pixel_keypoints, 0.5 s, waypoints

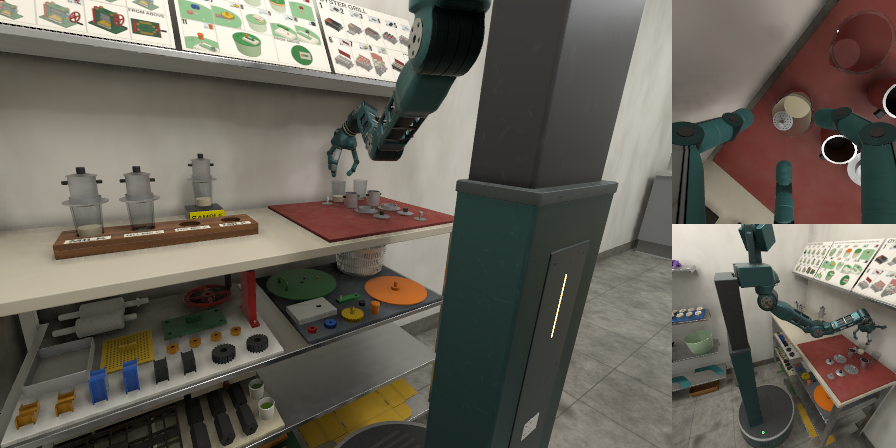R 8 -204 1241, -20 88 43, 63 45 -63, 69, tips 0 -43 152, 37 21 153, -37 21 153. Base. Camera 266, 3 -96 -26

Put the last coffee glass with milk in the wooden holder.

R510374507496414504510424511t500500500i500500500m499500500 B500500500
